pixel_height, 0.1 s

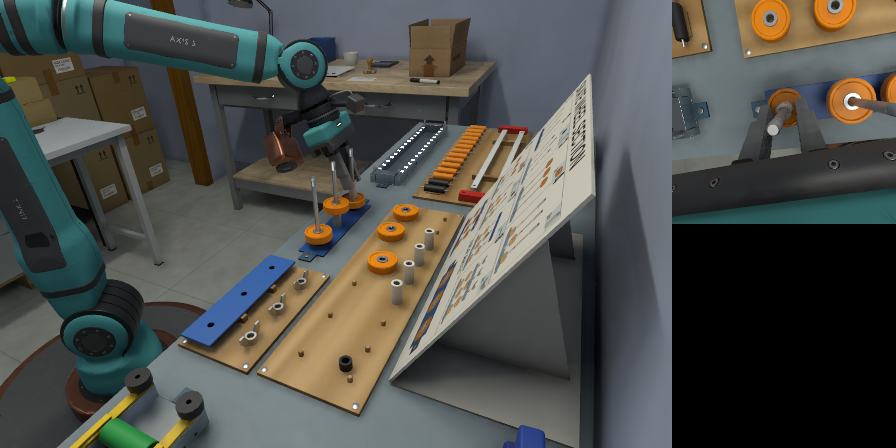R 7 335 762, 35 93 -15, -40 0 -92, 25. Camera 397, -3 49 87, 100 6 0

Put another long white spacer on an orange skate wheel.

R349156109500500500500
